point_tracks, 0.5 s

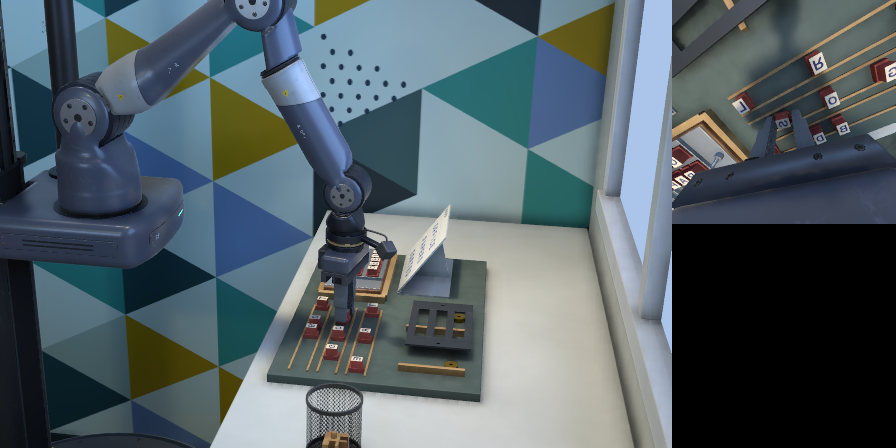R 15 150 1706, -2 93 36, -36 33 -87, 25. Base. Camera 785, 2 -93 -36
0: (345.0, 245.6, 1.663)
1: (347.9, 304.5, 1.725)
2: (338.8, 315.0, 1.686)
base: (0.000, 0.000, 0.000)

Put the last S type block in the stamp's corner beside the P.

0: (345.0, 240.7, 1.660)
1: (346.5, 301.4, 1.716)
2: (340.1, 308.7, 1.689)
